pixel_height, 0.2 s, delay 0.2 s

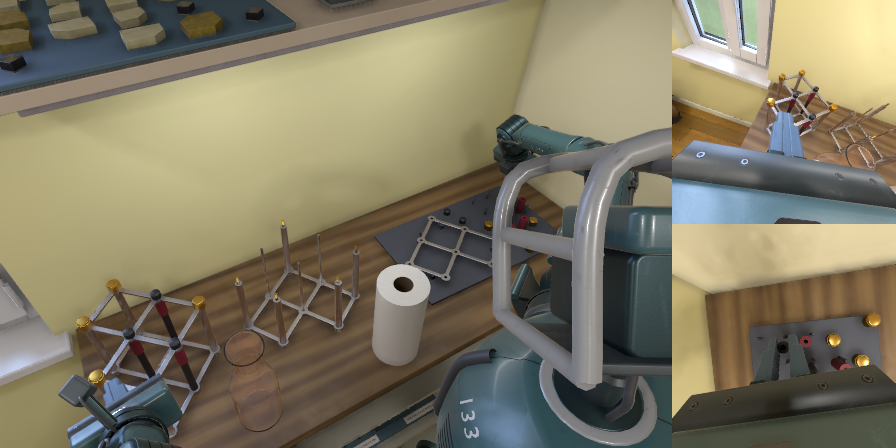R 489 803 1019, 36 90 25, 57 0 -82, 14. L -300 589 304, -54 49 68, 78 -1 63, 0. Base. Camera 906, -1 69 73, 100 1 0

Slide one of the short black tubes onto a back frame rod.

R521164155500500500494
